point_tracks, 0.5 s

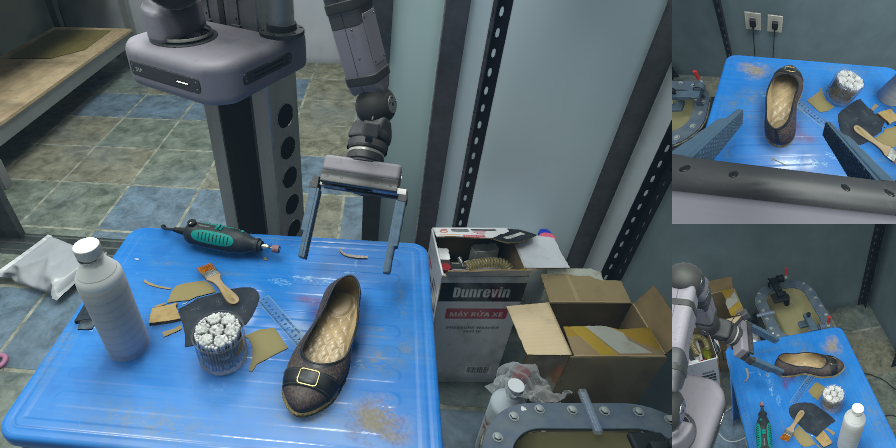R 15 57 786, -20 96 -20, -97 -16 19, 128. Camera 620, -1 -78 -62
0: (358.1, 188.1, 0.810)
1: (389.1, 266.0, 0.772)
2: (300.6, 249.9, 0.800)

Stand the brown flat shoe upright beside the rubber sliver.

0: (359.6, 192.7, 0.813)
1: (388.3, 271.0, 0.772)
2: (300.8, 253.0, 0.804)
